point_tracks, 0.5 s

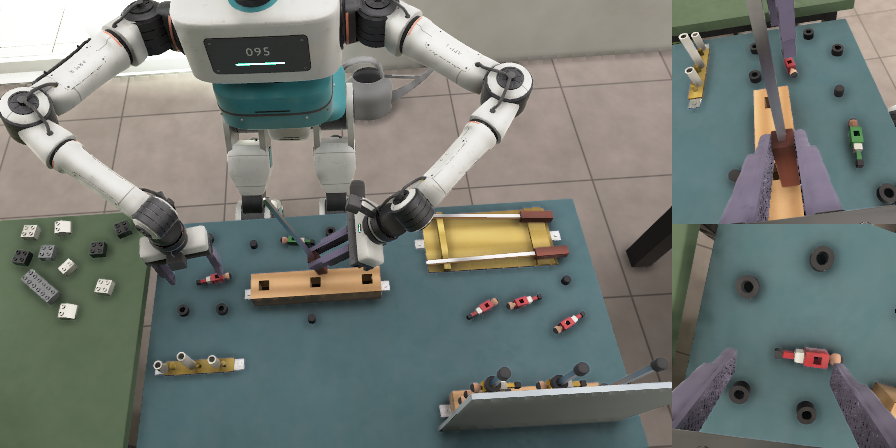R -315 111 1174, 4 47 88, 98 -19 6, 95. L -42 71 1095, -69 37 62, -5 -88 47, 21. Base. Camera 1835, -4 -47 -88
0: (178.0, 249.7, 1.069)
1: (168.7, 277.7, 1.171)
2: (219.8, 267.5, 1.178)
10: (355.8, 236.8, 1.020)
11: (314.3, 248.3, 1.104)
12: (315.0, 266.2, 1.085)
base: (0.000, 0.000, 0.000)

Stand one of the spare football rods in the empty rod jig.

0: (177.9, 249.7, 1.069)
1: (168.7, 277.7, 1.171)
2: (219.7, 267.4, 1.178)
10: (312.2, 253.8, 1.039)
11: (265.7, 265.1, 1.100)
12: (265.5, 274.0, 1.090)
